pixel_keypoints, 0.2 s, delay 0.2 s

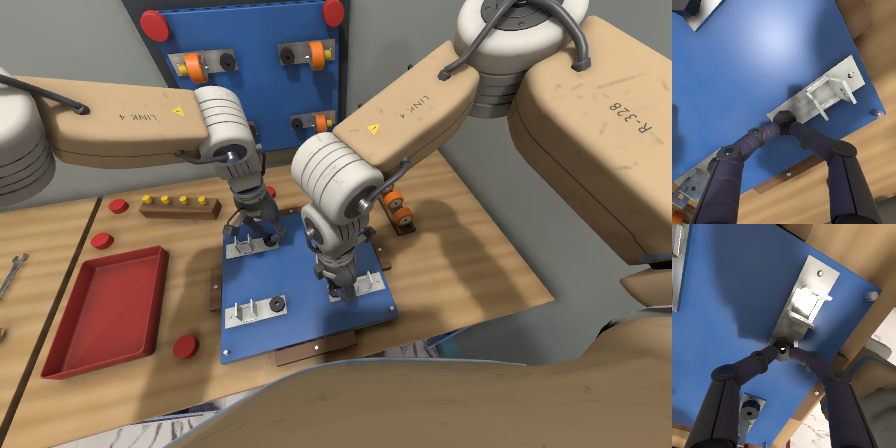R 1 129 503, 1 58 81, 61 64 -47, 12, tips 0 -15 147, 0 13 146. L -159 27 577, 1 58 82, -94 -28 21, 10, tips 0 15 146, 0 -12 146. Base. Camera 544, 0 -58 -81

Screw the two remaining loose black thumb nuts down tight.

R499554517494581519503605509t500497499i500509504 L420470510424515511441523505t500504500i500483505 B500500500
